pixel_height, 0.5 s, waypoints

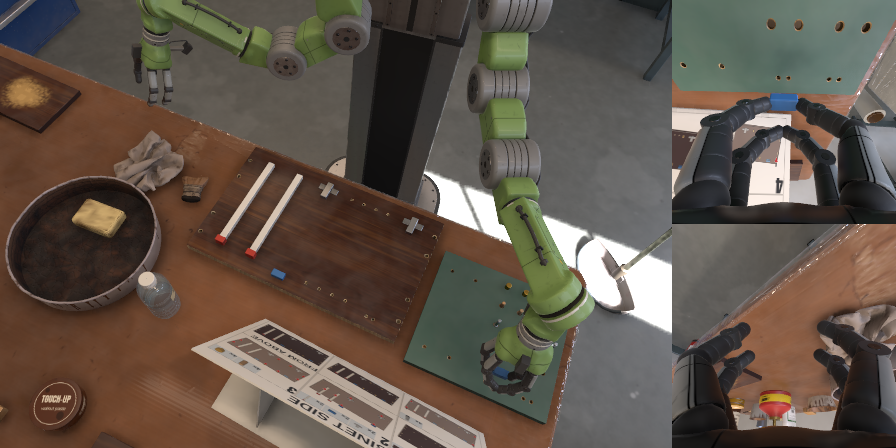R -446 968 942, -30 94 -16, 50 1 -87, 72, tips 18 -44 146, 18 44 146, -18 44 146, -18 -44 146. L 338 965 218, -11 96 -26, 91 -1 -41, 24, tips 18 19 146, 18 -21 146, -18 -6 146, -18 4 146. Base. Camera 1064, 2 87 50, 100 -3 0

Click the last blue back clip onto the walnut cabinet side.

R151089095500500500501t500500500i500500500m500500500r500500500 L403329098501502501486t500478490i500531485m500531481r500469480 B500500500
